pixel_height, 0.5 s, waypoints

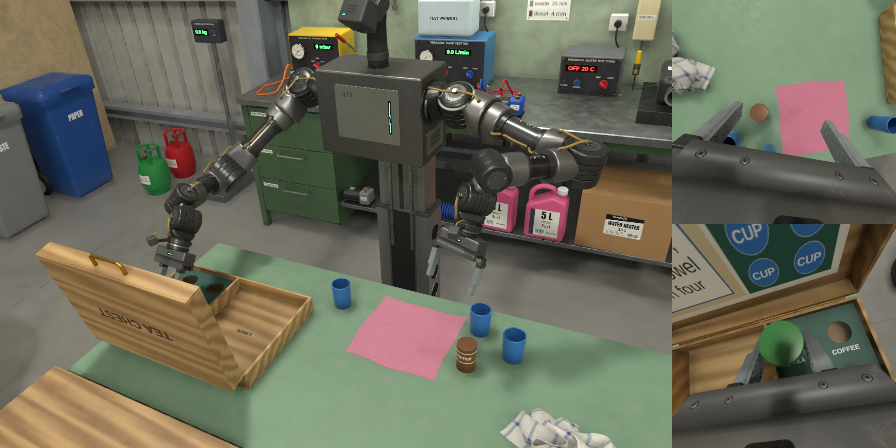R -569 933 1230, -33 77 -54, -85 1 52, 50. L 200 843 1070, -32 90 -28, -67 0 74, 110. Base. Camera 1102, -5 52 85, 100 9 0

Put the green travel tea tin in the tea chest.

R159300149500504501494 L449279259 B500500500
